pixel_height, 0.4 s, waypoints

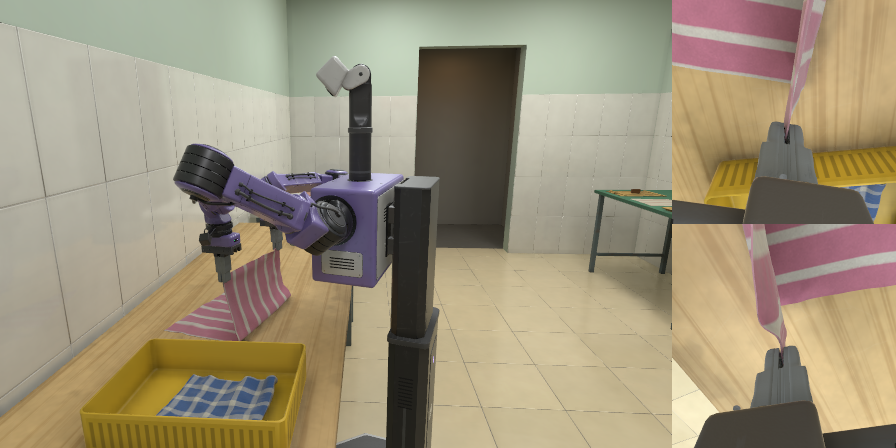R -202 423 1408, 3 100 -1, -94 4 34, 2. L -309 422 1113, 3 100 -1, 94 -3 -34, 2. Base. Camera 616, 0 24 97, 100 1 0

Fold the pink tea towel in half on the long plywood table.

R278245193500500500498 L225276194500500500503 B502500500
